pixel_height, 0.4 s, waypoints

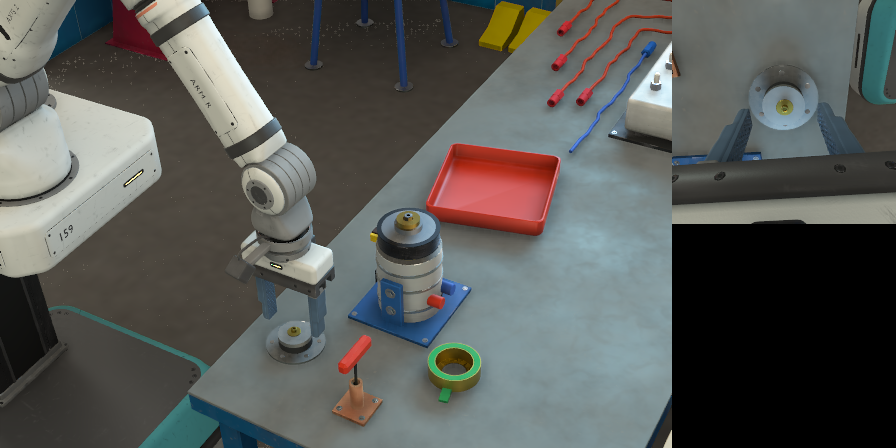R -114 924 996, -1 100 0, -86 -1 51, 64. Camera 971, -4 61 79, 100 6 0

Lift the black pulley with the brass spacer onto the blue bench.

R315247150500446499491
